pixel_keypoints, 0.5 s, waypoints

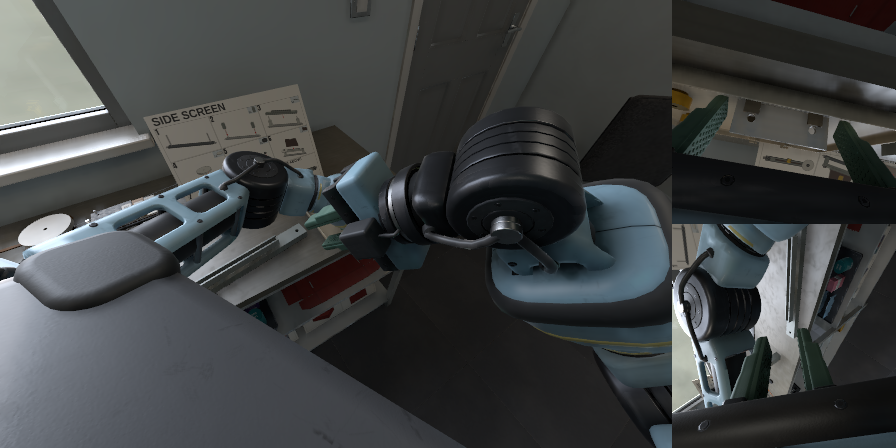R -15 10 324, -62 19 76, 60 74 31, 26. L 66 -16 724, -37 1 93, -85 40 -35, 102. Base. Head 29 49. Camera 556, 0 -66 -75

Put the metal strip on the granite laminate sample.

R562479499 L544485490508498498535478485 B500500500
